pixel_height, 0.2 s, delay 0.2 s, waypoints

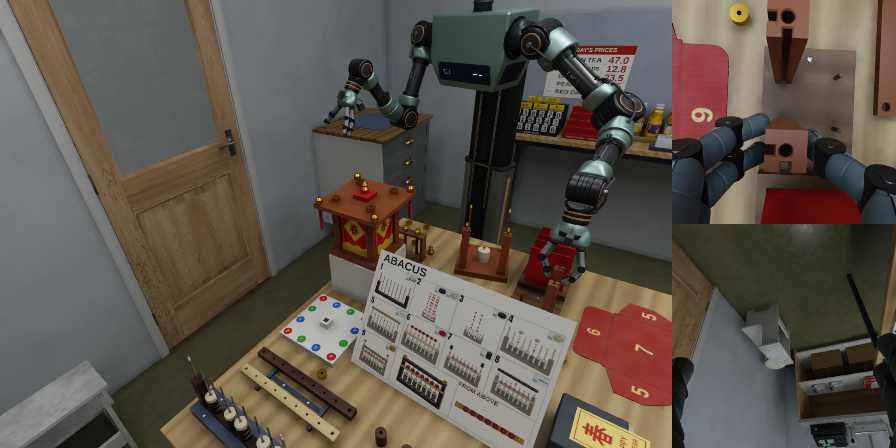R -36 417 1400, -47 83 -32, 56 0 -83, 126, tips 0 -75 146, 12 74 147, -12 74 147. L 530 665 762, -21 94 -26, -78 0 62, 19, tips 0 18 146, 12 -18 147, -12 -18 147. Base. Camera 795, -4 52 86, 100 8 0

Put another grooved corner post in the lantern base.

R335128378500500500500i500500500m500500500 L557275130500499500483t500489495i500508497m500508497 B500500500
